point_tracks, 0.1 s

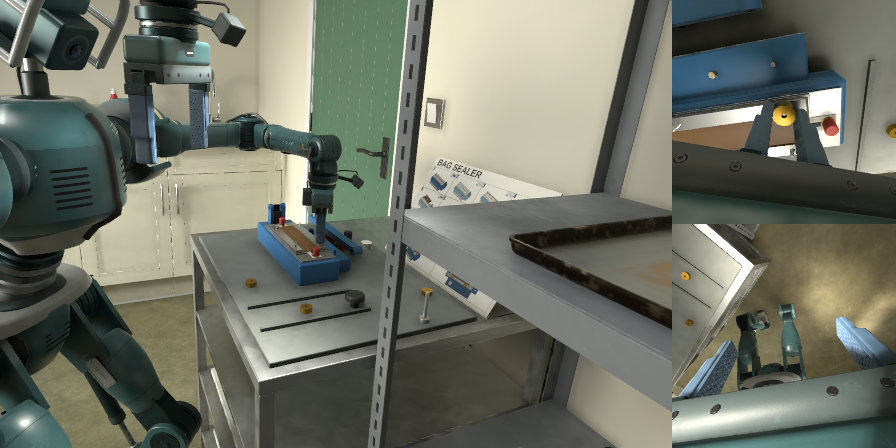R -195 -96 567, -5 95 31, -20 30 -93, 110. L -39 28 1112, -6 95 32, 6 32 -95, 24. Base. Camera 481, 5 -95 -31
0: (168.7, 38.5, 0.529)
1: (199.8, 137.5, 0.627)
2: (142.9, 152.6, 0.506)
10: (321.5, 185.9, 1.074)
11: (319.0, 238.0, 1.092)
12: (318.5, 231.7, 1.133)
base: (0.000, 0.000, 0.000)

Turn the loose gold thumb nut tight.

10: (321.5, 185.8, 1.075)
11: (315.3, 236.9, 1.097)
12: (322.1, 232.7, 1.128)
